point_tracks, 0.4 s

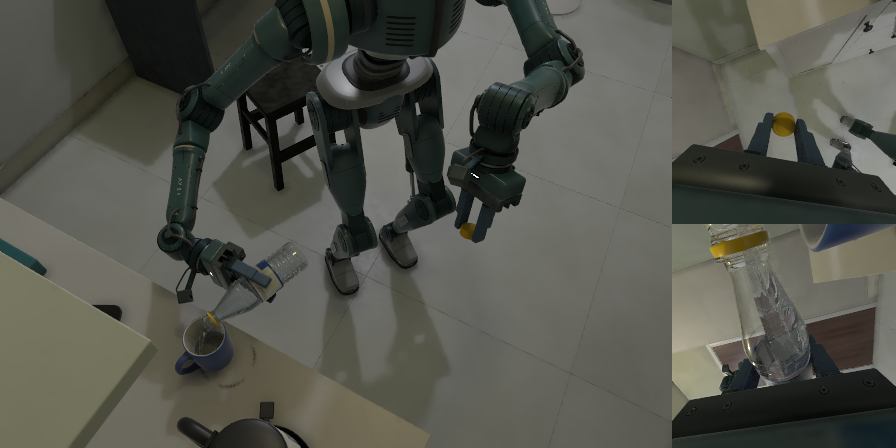R -129 119 942, 87 40 -28, 3 52 85, 56. L 219 6 831, -7 79 61, -53 -55 65, 30. Camera 1787, -1 -55 -84
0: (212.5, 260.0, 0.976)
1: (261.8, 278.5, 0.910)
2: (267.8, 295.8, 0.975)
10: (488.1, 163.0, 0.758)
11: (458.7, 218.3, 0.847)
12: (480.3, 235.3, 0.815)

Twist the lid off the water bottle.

0: (212.4, 259.6, 0.974)
1: (261.7, 278.6, 0.910)
2: (267.7, 294.6, 0.970)
10: (488.1, 162.9, 0.758)
11: (465.1, 223.1, 0.838)
12: (473.7, 229.9, 0.825)
